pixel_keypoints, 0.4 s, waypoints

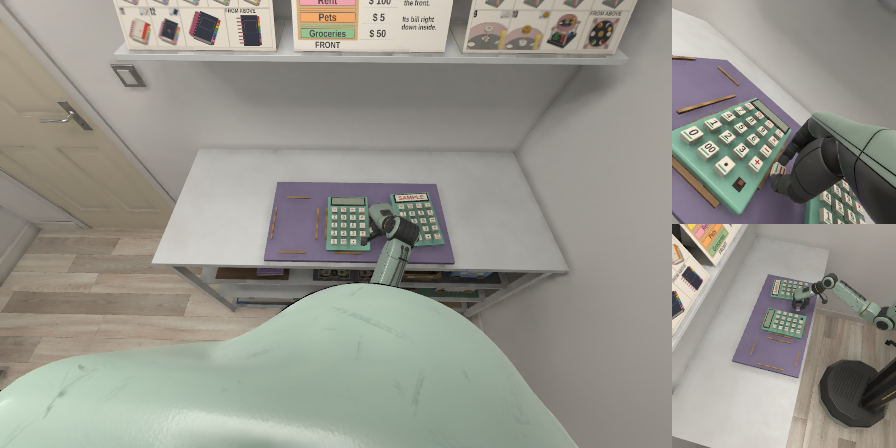R 138 17 956, -2 44 90, -14 -89 44, 7, tips 19 38 149, 21 74 150, 8 54 76, -13 52 68. Base. Camera 1754, 0 -53 -85

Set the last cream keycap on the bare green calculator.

R539486494534513497532508491t502513496i502487496m500500500r500499500 B500500500
